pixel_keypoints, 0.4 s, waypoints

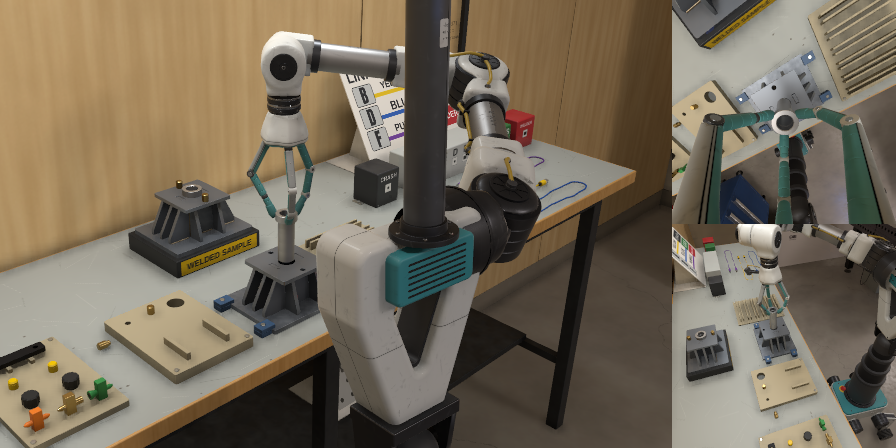R -94 -18 1601, -1 90 43, 97 12 -23, 34, tips 0 -22 198, 22 13 198, -20 12 198. Base. Camera 868, 2 -90 -44

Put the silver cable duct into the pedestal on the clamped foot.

R448402503439489502459492504t500525492i464478484m535480484 B500500500
